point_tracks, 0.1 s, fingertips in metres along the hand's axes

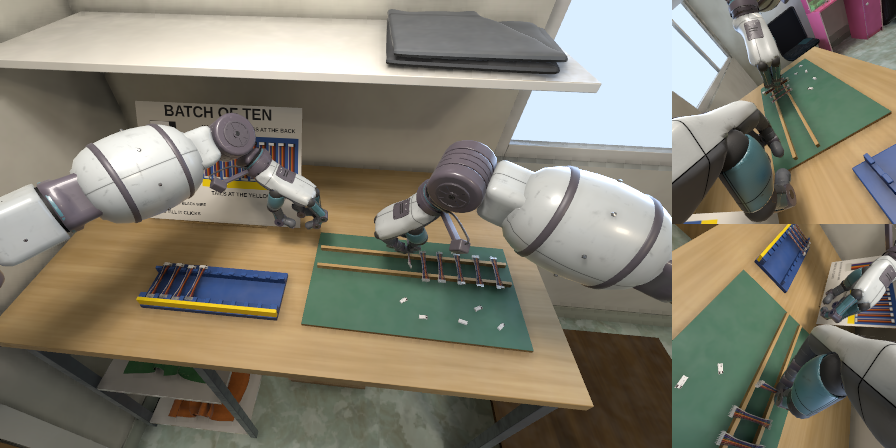R 154 49 703, 34 46 82, -92 -1 39, 0, tips 22 49 153, 25 65 155, 9 56 79. L -82 6 765, 7 70 71, -99 -3 12, 9, tips 24 -37 133, 26 -80 135, 9 -54 92. Base. Head 0 46. Camera 631, 0 -70 -72
0: (395.4, 219.7, 0.605)
1: (410.6, 245.8, 0.699)
2: (401.3, 245.4, 0.707)
3 thumb: (0.022, 0.049, 0.153)
4 index: (0.025, 0.065, 0.155)
5 middle: (0.009, 0.056, 0.079)
10: (292.0, 185.9, 0.679)
11: (294.2, 225.5, 0.766)
12: (306.2, 225.9, 0.763)
13 thumb: (0.024, -0.037, 0.133)
14 index: (0.026, -0.080, 0.135)
15 middle: (0.009, -0.054, 0.092)
base: (0.000, 0.000, 0.000)
head: (-0.001, 0.798)

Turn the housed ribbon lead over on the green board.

0: (377.7, 225.5, 0.641)
1: (406.9, 246.6, 0.722)
2: (398.5, 247.6, 0.733)
3 thumb: (0.024, 0.062, 0.149)
4 index: (0.027, 0.052, 0.150)
5 middle: (0.009, 0.056, 0.078)
10: (291.9, 186.0, 0.679)
11: (294.2, 225.5, 0.767)
12: (306.1, 225.9, 0.763)
13 thumb: (0.024, -0.038, 0.133)
14 index: (0.026, -0.079, 0.135)
15 middle: (0.008, -0.054, 0.092)
